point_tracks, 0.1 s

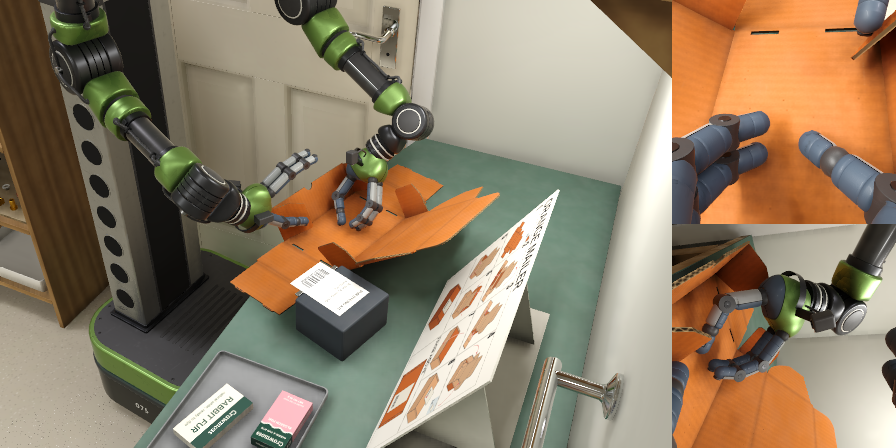R -61 -64 1345, 78 -30 55, 9 -81 -58, 126, tips 0 -74 146, 12 74 147, -12 74 147. L 28 -8 1430, -32 95 -7, -78 -22 59, 19, tips 0 19 145, 12 -18 146, -12 -18 146. Base. Camera 908, 2 -78 -62
0: (250.2, 207.8, 1.279)
1: (300.6, 220.8, 1.387)
2: (305.8, 156.8, 1.303)
3: (0.000, -0.074, 0.146)
4: (0.012, 0.074, 0.147)
5: (-0.012, 0.074, 0.147)
10: (367.5, 163.8, 1.438)
11: (341.4, 217.1, 1.441)
12: (356.6, 221.2, 1.418)
13: (0.000, 0.019, 0.145)
14: (0.012, -0.018, 0.146)
15: (-0.012, -0.018, 0.146)
base: (0.000, 0.000, 0.000)

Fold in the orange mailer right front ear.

0: (241.5, 216.1, 1.247)
1: (293.7, 228.7, 1.355)
2: (298.7, 163.7, 1.271)
3: (0.000, -0.075, 0.145)
10: (366.1, 166.6, 1.442)
11: (338.9, 219.4, 1.449)
12: (357.5, 224.5, 1.420)
13: (0.000, 0.028, 0.148)
14: (0.012, -0.018, 0.147)
